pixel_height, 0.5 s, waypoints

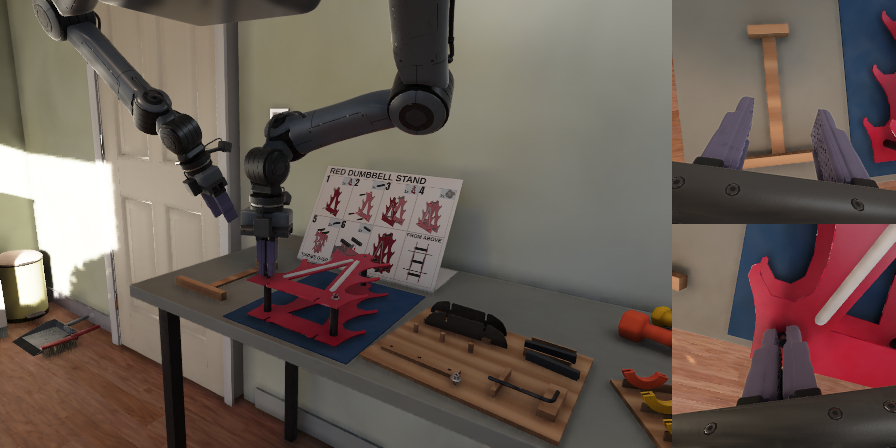R -129 299 830, 0 100 0, 100 0 -9, 7. L -259 226 1003, 35 89 31, 67 0 -74, 53. Base. Camera 400, 1 24 97, 100 -4 0

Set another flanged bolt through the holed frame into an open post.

R266268099500501500517 L223212174
